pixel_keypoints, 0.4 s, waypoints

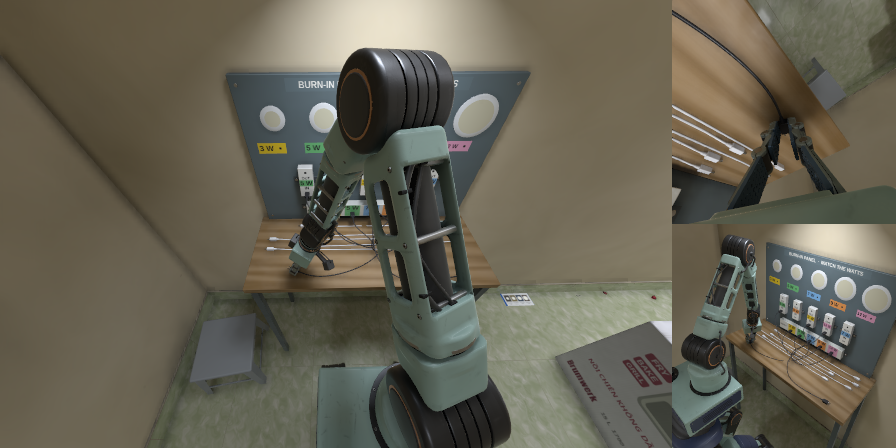R -136 148 765, -35 53 77, -39 67 -63, 16. Base. Camera 683, 0 -69 -72

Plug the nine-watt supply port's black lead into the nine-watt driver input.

R477493378474516403468523415 B500500500
